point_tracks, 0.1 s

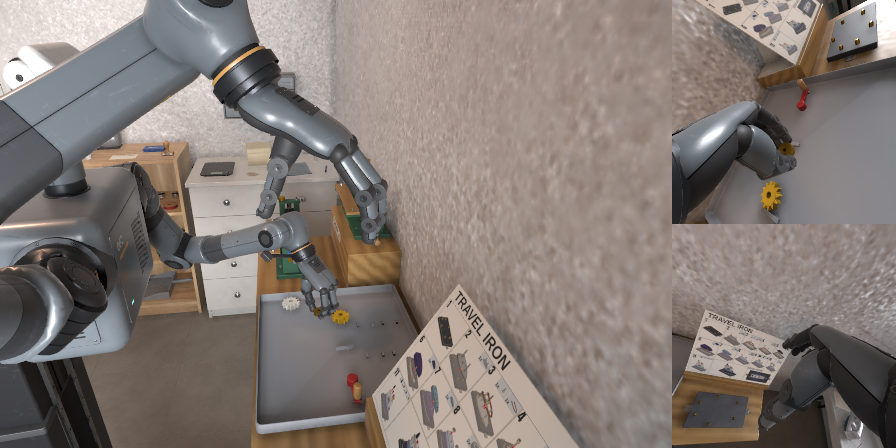R -19 -12 445, -1 90 44, 98 10 -18, 96, tips 17 -13 122, 29 106 123, 6 107 125, -18 107 121. L -46 218 1061, -1 90 43, -78 -28 56, 17, tips 17 -30 124, 25 -64 125, 6 -64 125, -14 -43 56. Base. Camera 775, 1 -90 -44
0: (316.3, 95.9, 0.392)
1: (265.7, 206.7, 0.455)
2: (371.2, 217.5, 0.434)
3: (0.017, -0.013, 0.122)
4: (0.029, 0.106, 0.123)
5: (0.006, 0.107, 0.125)
6: (-0.018, 0.107, 0.121)
10: (316.5, 268.2, 1.009)
11: (311.5, 305.7, 1.072)
12: (322.6, 311.4, 1.051)
13: (0.017, -0.030, 0.124)
14: (0.025, -0.064, 0.125)
15: (0.006, -0.064, 0.125)
16: (-0.014, -0.043, 0.056)
base: (0.000, 0.000, 0.000)

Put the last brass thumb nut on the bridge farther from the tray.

0: (316.4, 96.0, 0.392)
1: (265.8, 206.7, 0.456)
2: (371.3, 217.4, 0.434)
10: (313.7, 251.3, 1.044)
11: (310.6, 289.6, 1.102)
12: (318.0, 292.1, 1.092)
13: (0.018, -0.043, 0.121)
14: (0.025, -0.059, 0.123)
15: (0.006, -0.057, 0.122)
16: (-0.013, -0.042, 0.057)
base: (0.000, 0.000, -0.001)
